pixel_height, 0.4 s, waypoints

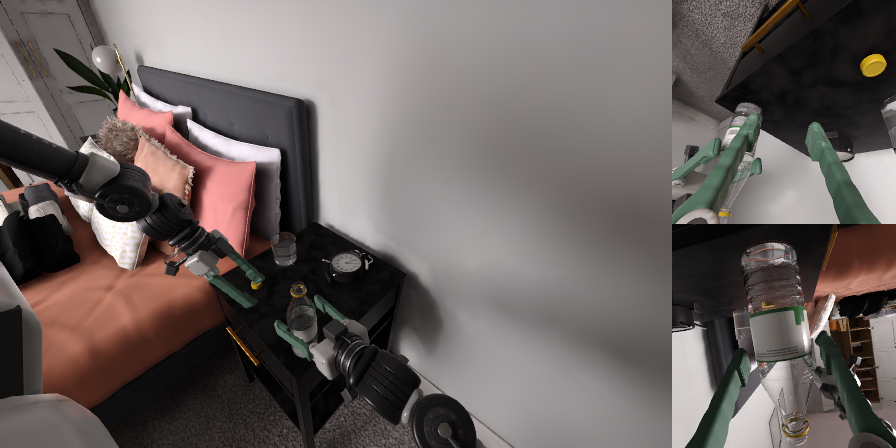R -75 510 377, -62 31 72, -76 0 -65, 88. L -201 510 452, 55 84 -1, 2 -1 100, 58. Camera 627, 0 58 82, 100 0 0

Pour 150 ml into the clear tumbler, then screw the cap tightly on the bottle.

R300314117500500500466 L250276103501501533500
